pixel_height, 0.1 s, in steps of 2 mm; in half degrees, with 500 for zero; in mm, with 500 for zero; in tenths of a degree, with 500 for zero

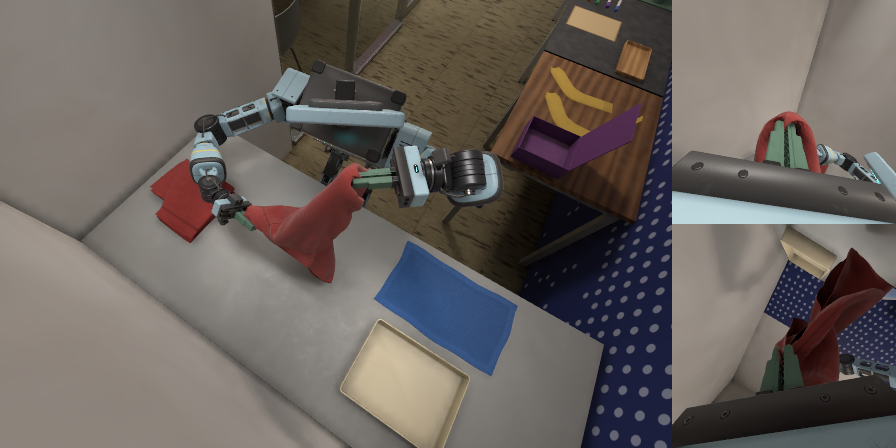R -225 855 391, 74 -8 -67, 53 67 52, 3. L 62 489 323, -100 4 -9, -9 1 100, 3. Base. Camera 1907, 3 90 43, 100 -4 0

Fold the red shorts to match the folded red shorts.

R242217544497506499500 L367186706500498499497 B500500500
